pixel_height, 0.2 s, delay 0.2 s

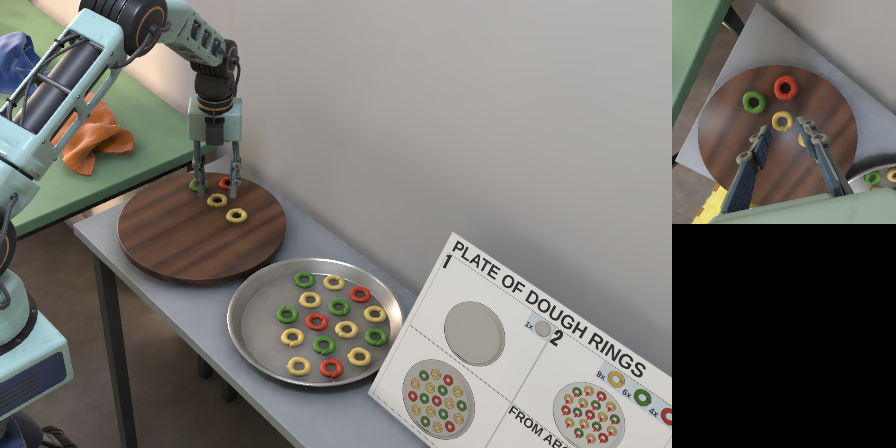R -162 1038 1347, 0 100 -1, 100 0 6, 46. Base. Camera 1110, 4 64 77, 100 -6 0

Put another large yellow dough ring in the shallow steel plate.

R216188063500500500500 B500500500
